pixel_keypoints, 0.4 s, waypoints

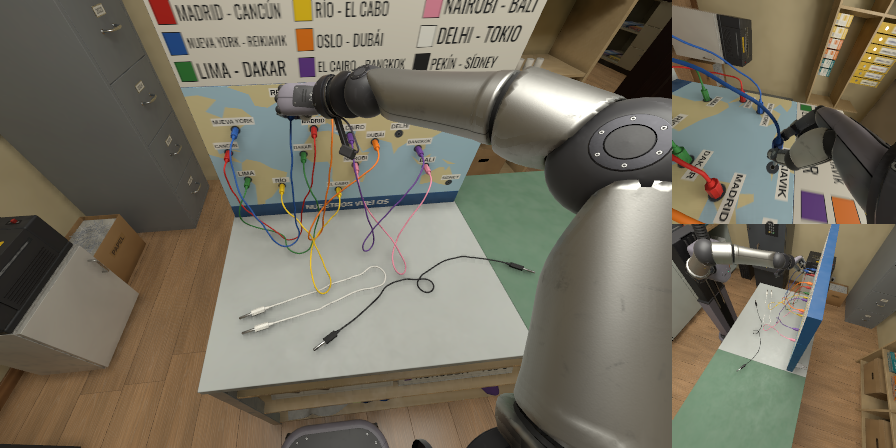R -92 -220 531, -26 -17 95, -96 -9 -27, 3, tips 12 28 105, 13 49 106, 5 38 53, -9 36 47. Base. Head -6 49. Camera 609, 0 -66 -75

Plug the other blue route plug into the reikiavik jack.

R461305520458335515450333518t503517494i503483493m500500500r500500500
